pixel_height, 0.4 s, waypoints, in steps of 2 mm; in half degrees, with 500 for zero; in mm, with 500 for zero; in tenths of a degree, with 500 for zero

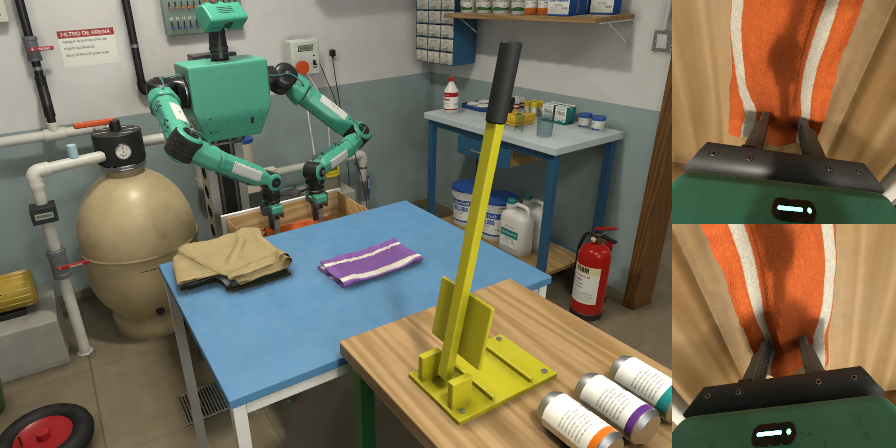R -282 866 1898, 0 100 0, 47 0 -88, 42. L -116 867 1988, 1 100 0, -47 1 88, 42. Base. Camera 1586, -2 41 91, 100 5 0

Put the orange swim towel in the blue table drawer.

R274230360500500500512 L317219360499500499513 B499500500
